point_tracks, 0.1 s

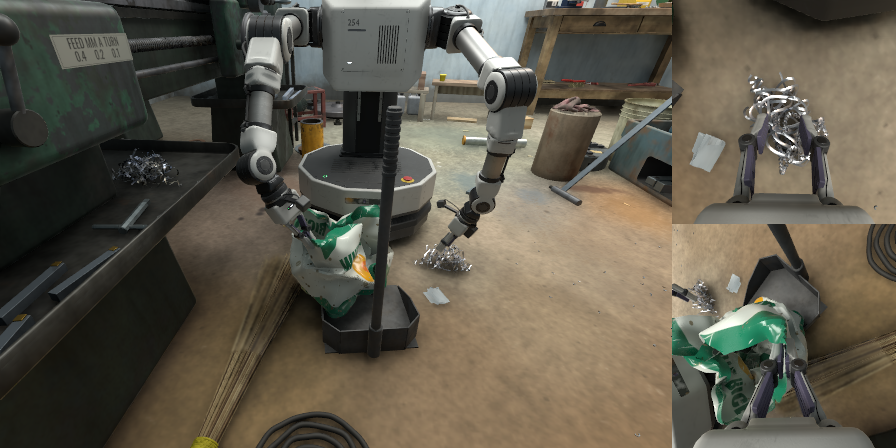R -63 44 797, 50 76 42, -60 65 -46, 1. L 377 72 1131, -28 66 69, 71 -34 61, 40. Camera 733, 0 -86 -52
0: (281.2, 202.4, 0.747)
1: (311.9, 238.1, 0.802)
2: (306.5, 243.8, 0.793)
10: (463.0, 220.6, 1.048)
11: (448.1, 240.5, 1.150)
12: (439.2, 247.1, 1.113)

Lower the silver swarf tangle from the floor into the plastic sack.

0: (281.2, 202.5, 0.747)
1: (311.7, 238.2, 0.802)
2: (306.5, 243.8, 0.793)
10: (463.2, 219.2, 1.046)
11: (448.2, 239.3, 1.148)
12: (439.4, 245.9, 1.111)
